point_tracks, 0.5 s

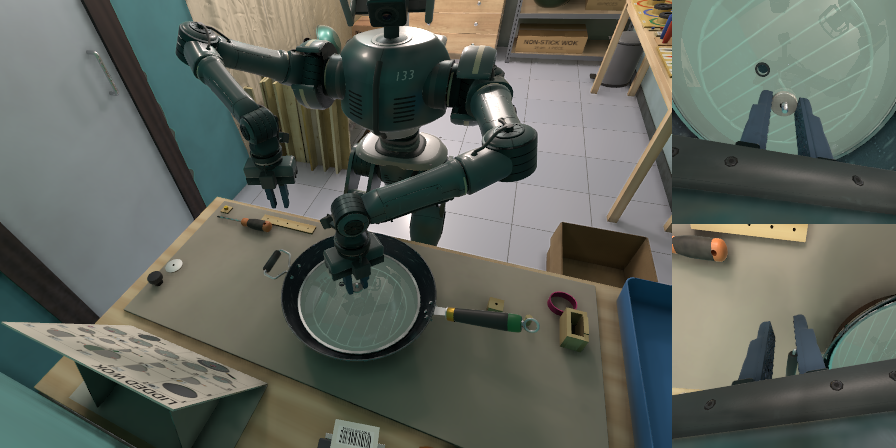R -138 -53 886, 10 71 70, 99 -2 -12, 21. L 45 133 783, 10 71 69, 92 -33 21, 24. Base. Camera 748, -10 -71 -69
0: (267.8, 160.9, 0.802)
1: (270.9, 201.6, 0.888)
2: (286.9, 201.1, 0.883)
10: (352.2, 247.3, 0.700)
11: (364.8, 280.4, 0.788)
12: (346.5, 287.7, 0.779)
base: (0.000, 0.000, 0.000)

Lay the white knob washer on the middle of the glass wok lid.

0: (267.8, 160.9, 0.802)
1: (263.2, 201.8, 0.890)
2: (294.7, 200.9, 0.881)
10: (352.3, 248.3, 0.702)
11: (367.7, 280.0, 0.791)
12: (343.6, 289.7, 0.779)
